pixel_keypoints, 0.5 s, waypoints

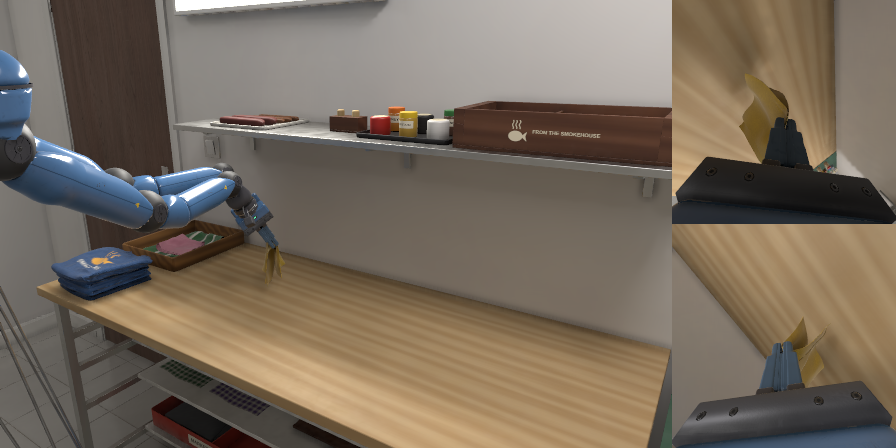R -188 54 1620, 49 73 47, -79 60 -11, 2. L -221 27 1718, 57 80 21, 80 -60 10, 4. Base. Camera 724, -2 -95 -30

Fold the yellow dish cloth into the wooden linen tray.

R413481500438523500434528501 L407466500433507500425516500 B453591427
